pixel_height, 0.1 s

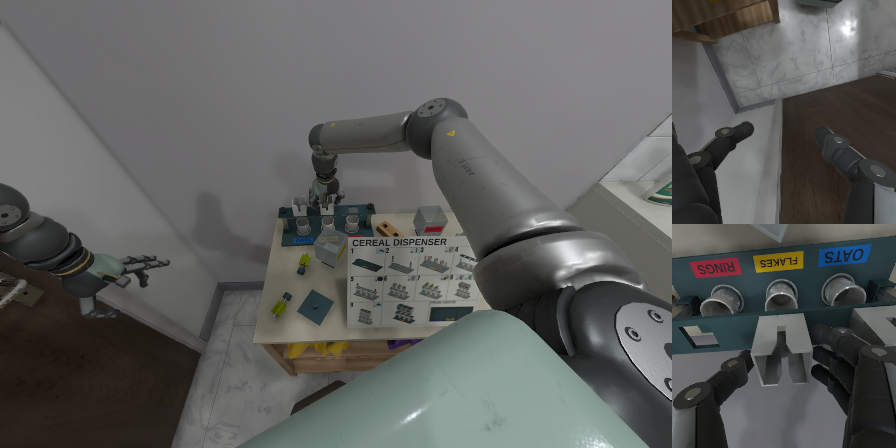R -35 583 633, -1 96 26, -100 0 -6, 55, tips 0 -37 145, 23 35 147, 0 35 147, -23 35 147. L -510 532 233, 0 100 0, -30 0 -95, 60, tips 0 40 145, 23 -103 129, 0 -38 147, -23 -102 129. Base. Head -25 48. Camera 756, 0 75 67, 100 0 0

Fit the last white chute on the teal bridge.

R326201173500500500505t500498500i500503500m500503500r500503500 L127296224500500500501t500500500i500501501m500500500r500500500 B500500500 E501500
